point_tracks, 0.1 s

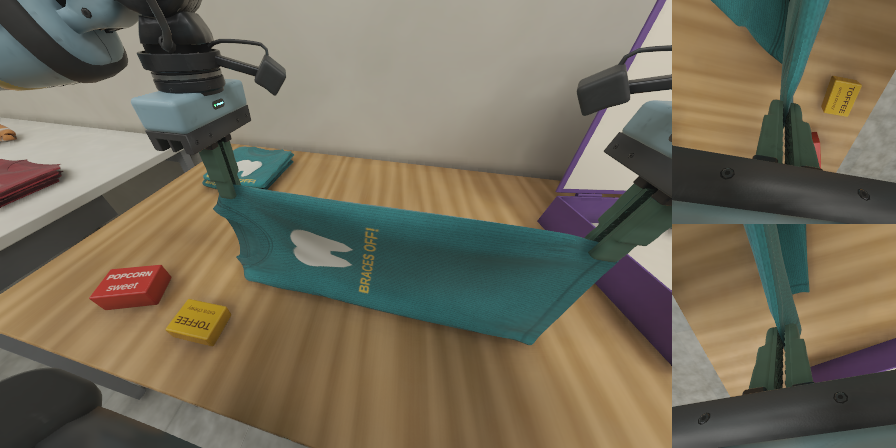R 278 21 231, 0 74 67, 25 -65 72, 5. L -149 -52 313, 0 75 66, -24 64 -73, 5. Base. Head 15 42. Camera 359, 0 -74 -67
0: (747.4, 121.5, 0.151)
1: (612.3, 252.5, 0.222)
2: (597.3, 235.3, 0.240)
10: (192.7, 87.2, 0.234)
11: (223.2, 190.6, 0.304)
12: (233.4, 181.4, 0.322)
base: (0.000, 0.000, 0.000)
head: (0.260, 0.732)

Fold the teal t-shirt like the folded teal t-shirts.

0: (747.1, 121.5, 0.151)
1: (612.9, 252.9, 0.221)
2: (597.0, 234.7, 0.240)
10: (192.9, 87.0, 0.234)
11: (223.0, 190.9, 0.304)
12: (233.8, 181.2, 0.322)
